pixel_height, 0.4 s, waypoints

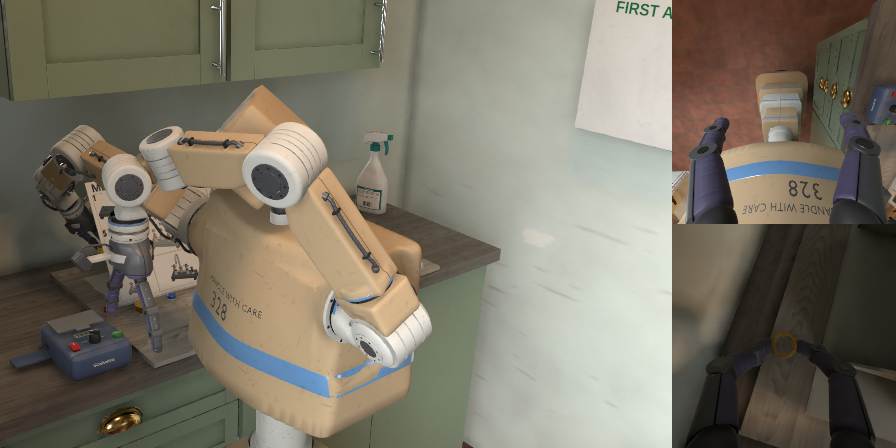R -565 803 1856, 30 84 45, 83 1 -56, 22, tips 0 -19 145, 0 19 146. L -284 591 1071, 0 100 0, -66 0 75, 126, tips 0 75 146, 0 -74 147. Base. Camera 864, 2 35 93, 100 -6 0

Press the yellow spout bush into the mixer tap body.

R067219175504514499485t500520491i500469485 L132323273 B500500500
